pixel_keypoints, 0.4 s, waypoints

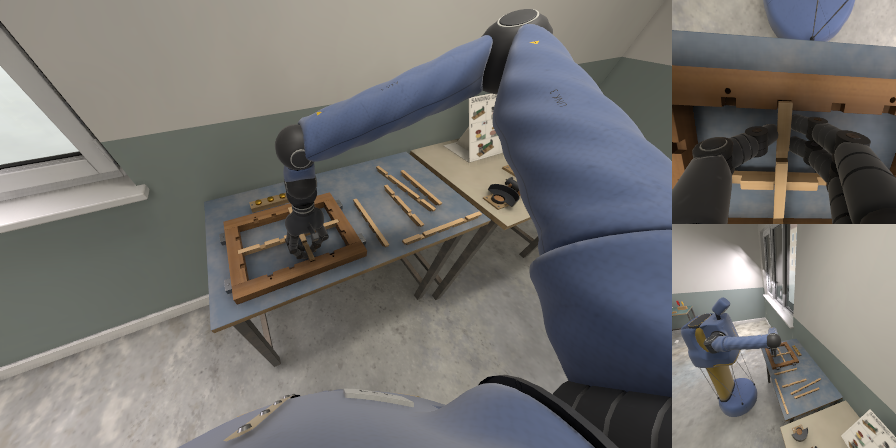R -91 82 731, -2 68 73, -92 27 -29, 9, tips 0 -17 176, 15 15 178, -15 15 177. Base. Head -5 47. Camera 643, 0 -68 -74

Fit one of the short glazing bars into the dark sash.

R469500507475536504469539508t500528485i500477490m500478490 B500500500
